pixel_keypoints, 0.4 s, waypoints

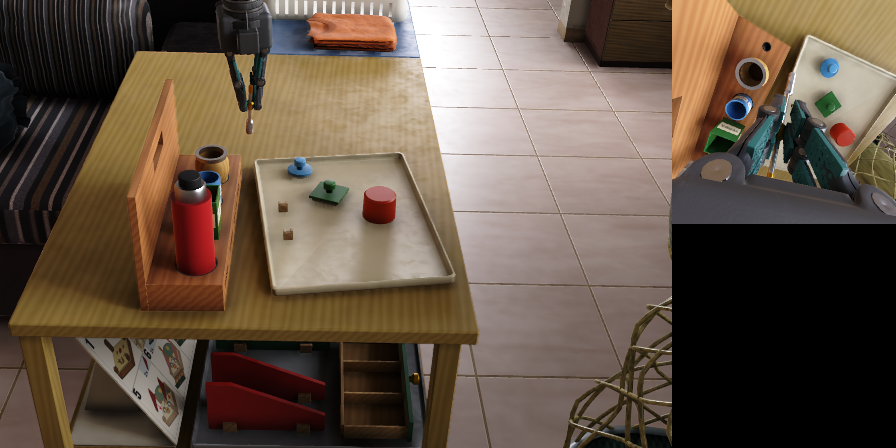R -144 -212 1424, -1 80 59, 98 -12 18, 10. Camera 838, 3 -83 -56

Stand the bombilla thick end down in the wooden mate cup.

R376174570378282536389281535
